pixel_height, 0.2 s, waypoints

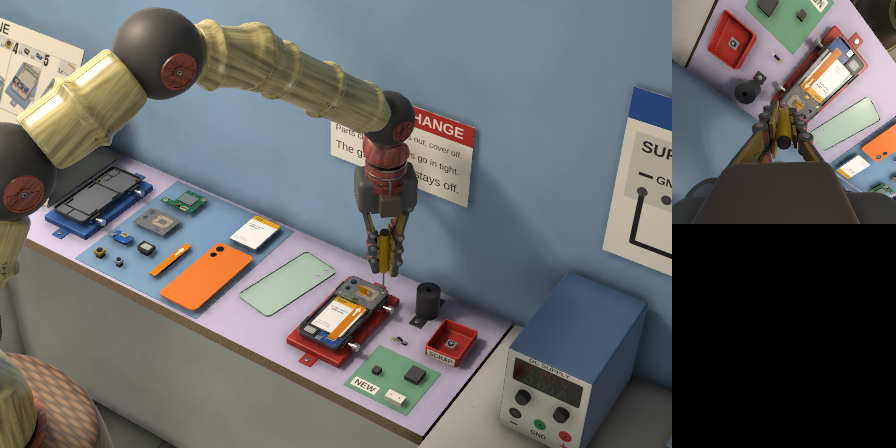R 78 1179 1384, 1 100 2, -99 1 -15, 15. Camera 1280, 0 62 78, 100 0 0

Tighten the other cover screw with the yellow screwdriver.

R383258104499477500486
